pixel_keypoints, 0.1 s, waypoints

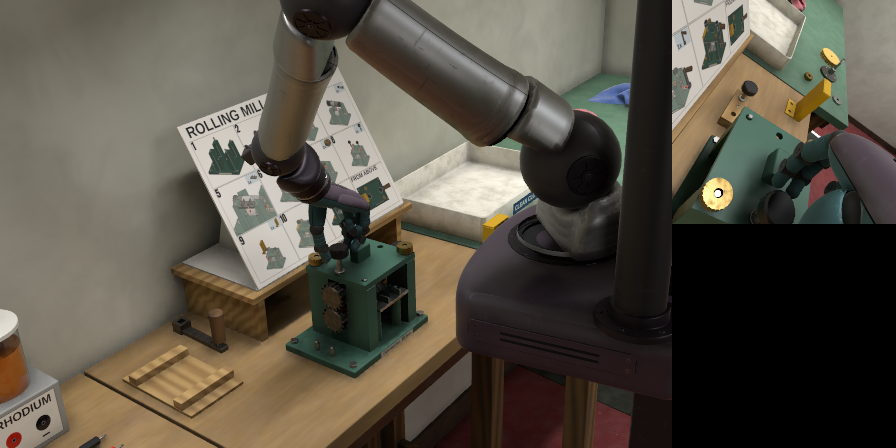R 4 39 1377, 7 91 42, 72 -33 61, 39, tips 14 20 124, 24 74 125, 6 73 125, -10 40 66, -22 39 59. Camera 798, -6 -91 -42

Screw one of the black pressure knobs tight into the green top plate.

R495431500489543502512526498t501504501i500495500m500496501r500500500l501500499
